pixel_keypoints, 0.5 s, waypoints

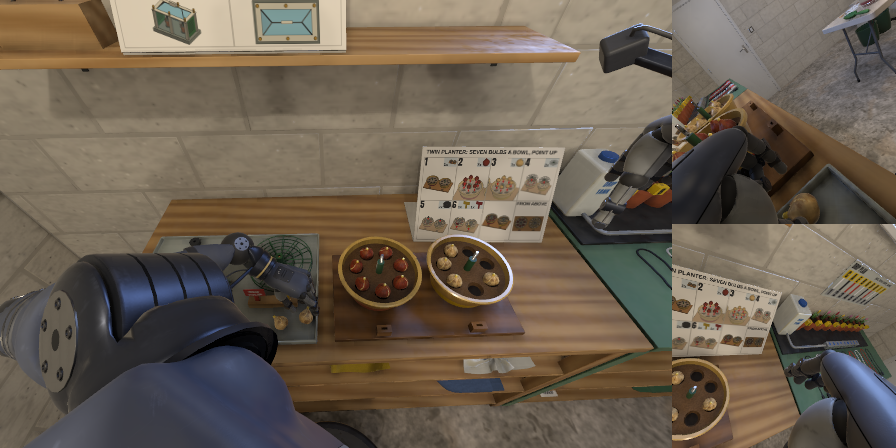R 364 -37 356, 0 68 73, 68 -54 49, 96, tips 15 -12 123, 21 106 124, 4 106 125, -13 107 122, -28 104 102. L -80 213 668, 25 77 59, -93 1 38, 31, tips 15 -15 125, 15 -78 126, 7 -44 74, -10 -40 66, -21 -39 60. Base. Head 43 47. Camera 698, 0 -68 -74

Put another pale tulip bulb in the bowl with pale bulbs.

R859320496 L453591542460633536477637536t500500500i500500500m500500500r500500500l500500500 B500500500
